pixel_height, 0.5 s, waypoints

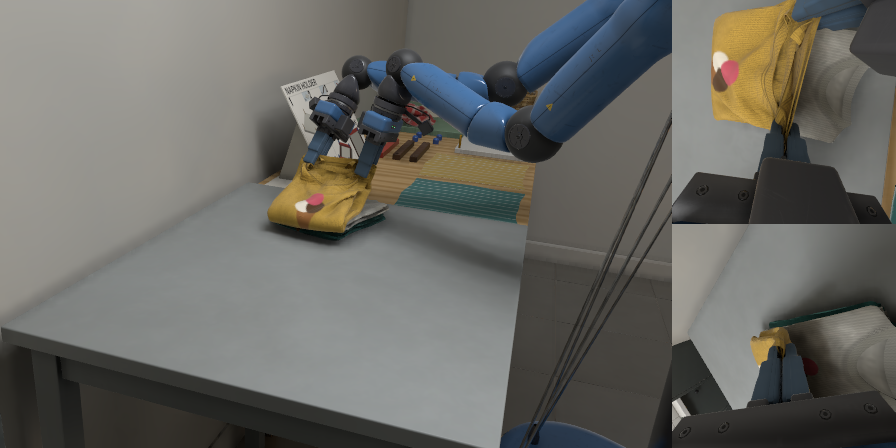R -30 357 1374, -41 82 -41, 53 57 63, 6. L 81 355 1306, -29 96 -3, 48 17 86, 8. Base. Camera 480, 2 34 94, 100 -6 0

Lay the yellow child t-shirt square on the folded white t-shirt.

R316168099498500500498 L367179101500500500497 B500499500
